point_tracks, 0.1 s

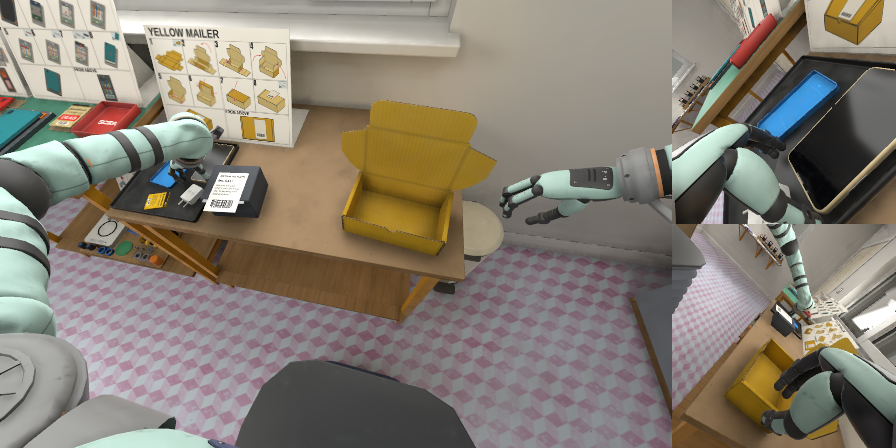R 294 -14 406, -10 45 89, -91 -40 10, 24, tips 12 21 104, 18 57 105, 3 58 105. L -383 -119 702, 6 51 86, 97 16 -17, 76, tips 13 5 104, 18 -84 105, 3 -84 105. Base. Head 14 45. Camera 1243, -6 -51 -86
0: (595.3, 165.0, 0.299)
1: (533.5, 219.8, 0.403)
2: (506.3, 209.0, 0.408)
3: (0.012, 0.021, 0.104)
4: (0.018, 0.057, 0.105)
5: (0.003, 0.058, 0.105)
10: (169.1, 146.1, 0.599)
11: (211.6, 182.1, 0.694)
12: (180.7, 177.3, 0.710)
13: (0.013, 0.005, 0.104)
14: (0.018, -0.084, 0.105)
15: (0.003, -0.084, 0.105)
base: (0.000, 0.000, 0.000)
head: (0.249, 0.782)

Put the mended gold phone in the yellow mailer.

0: (595.2, 165.1, 0.299)
1: (533.4, 219.8, 0.403)
2: (506.2, 209.0, 0.408)
3: (0.013, 0.021, 0.104)
5: (0.003, 0.058, 0.106)
10: (170.4, 144.9, 0.602)
11: (212.7, 180.9, 0.696)
12: (181.7, 176.2, 0.712)
15: (0.003, -0.085, 0.105)
head: (0.246, 0.782)
